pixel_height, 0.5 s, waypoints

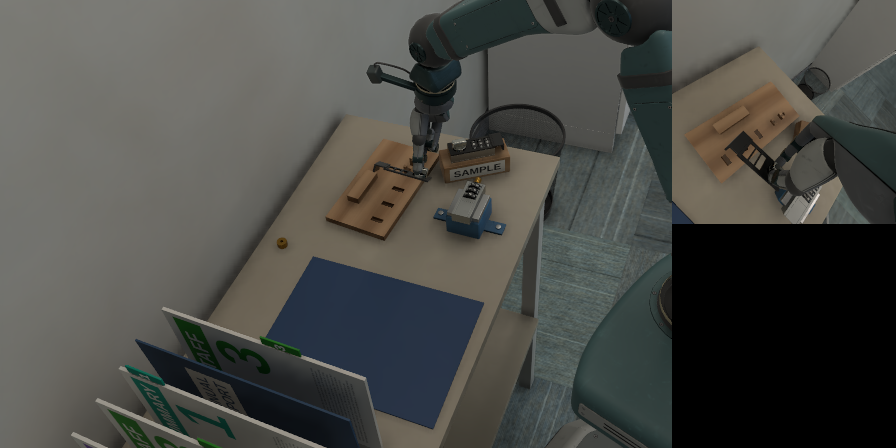R -2 903 928, -27 82 -51, 26 57 78, 1, tips 15 34 124, 16 56 126, 7 45 63. Base. Camera 1008, -12 74 67, 99 16 0

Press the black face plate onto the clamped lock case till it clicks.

R439170109482565481499t502513496i502487495m500500500 B500500500
